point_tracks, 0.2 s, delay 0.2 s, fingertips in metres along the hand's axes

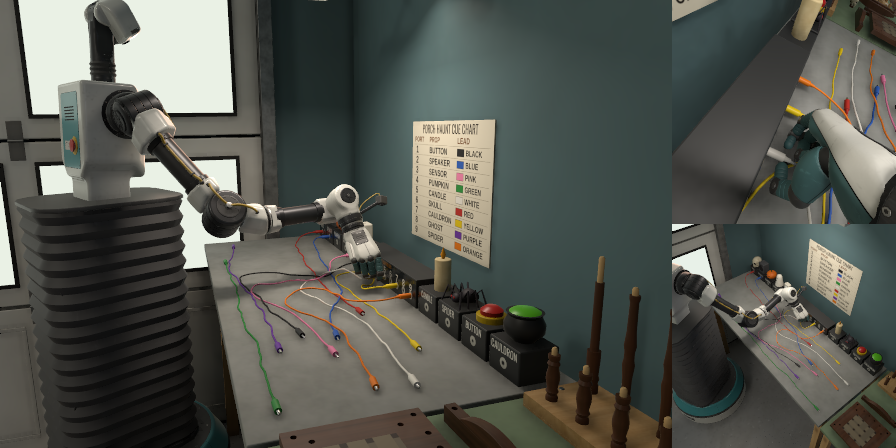R 104 142 1341, 22 89 39, 28 33 -90, 10, tips 17 29 106, 18 65 108, 7 43 70, -10 41 62, -22 40 56. Base. Camera 419, -2 -98 -19
0: (365.4, 236.7, 1.293)
1: (372.6, 274.5, 1.354)
2: (376.5, 279.3, 1.327)
3 thumb: (0.017, 0.029, 0.106)
4 index: (0.018, 0.065, 0.108)
5 middle: (0.007, 0.043, 0.070)
6 ring: (-0.010, 0.041, 0.062)
7 little: (-0.022, 0.040, 0.056)
base: (0.000, 0.000, 0.000)

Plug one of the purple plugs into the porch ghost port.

0: (350.1, 230.2, 1.279)
1: (358.0, 268.8, 1.339)
2: (361.6, 273.5, 1.313)
3 thumb: (0.017, 0.030, 0.106)
4 index: (0.017, 0.065, 0.108)
5 middle: (0.007, 0.044, 0.074)
6 ring: (-0.010, 0.041, 0.065)
7 little: (-0.021, 0.040, 0.058)
